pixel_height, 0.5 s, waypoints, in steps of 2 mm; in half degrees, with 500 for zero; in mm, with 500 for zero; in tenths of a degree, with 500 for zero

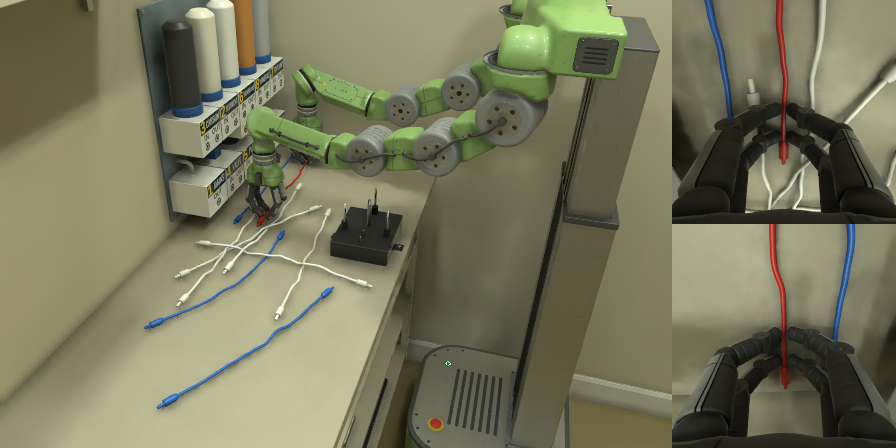R -80 857 1733, -1 100 0, -95 -1 31, 4, tips 18 -10 146, 18 10 146, -18 11 146, -18 -10 146. L -177 857 1414, 0 100 0, 95 0 -32, 3, tips 18 9 147, 18 -10 147, -18 -10 147, -18 10 146. Base. Camera 1691, 0 54 84, 100 -1 0

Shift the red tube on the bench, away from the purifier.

R307158416500500500496t500508501i500493501m500493501r500507500 L267211416500500500497t500496500i500504500m500508500r500492500 B500500500
